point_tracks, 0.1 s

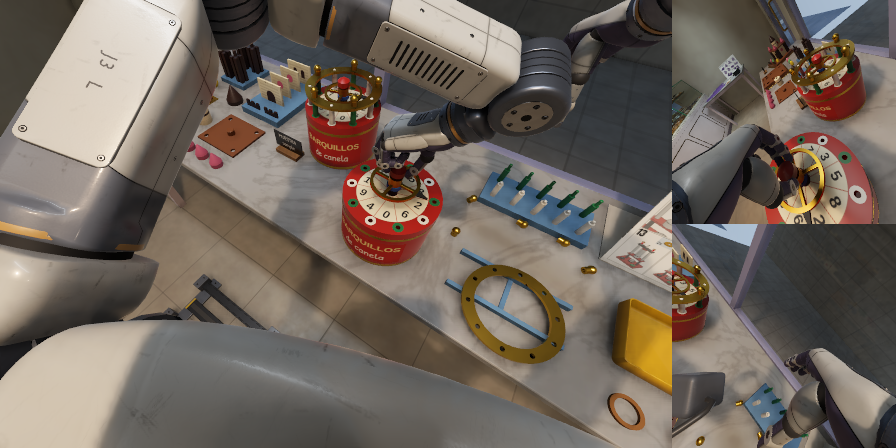R 341 -202 417, 0 55 84, 26 -81 53, 96, tips 15 -12 123, 21 106 124, 4 106 125, -13 107 122, -28 104 102. L 114 -101 476, -4 51 86, 84 48 -25, 22, tips 17 -27 124, 24 -63 125, 6 -65 126, -10 -40 63, -21 -39 57. Camera 550, 0 -54 -84
0: (618.9, 0.2, 0.316)
1: (557.0, 117.2, 0.386)
2: (544.5, 76.4, 0.447)
3: (0.015, -0.012, 0.123)
4: (0.021, 0.106, 0.124)
5: (0.004, 0.106, 0.125)
6: (-0.013, 0.107, 0.122)
7: (-0.028, 0.104, 0.102)
10: (418.6, 108.0, 0.373)
11: (408.4, 172.0, 0.471)
12: (387.6, 162.0, 0.481)
13: (0.017, -0.027, 0.124)
14: (0.024, -0.063, 0.125)
15: (0.006, -0.065, 0.126)
16: (-0.010, -0.040, 0.063)
17: (-0.021, -0.039, 0.057)

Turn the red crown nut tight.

0: (618.7, -0.5, 0.315)
1: (556.8, 116.9, 0.385)
2: (544.3, 76.0, 0.446)
10: (415.9, 109.2, 0.371)
11: (401.3, 172.8, 0.469)
12: (393.1, 162.6, 0.481)
13: (0.017, -0.047, 0.118)
14: (0.023, -0.053, 0.122)
15: (0.005, -0.054, 0.122)
16: (-0.010, -0.040, 0.060)
17: (-0.020, -0.039, 0.054)
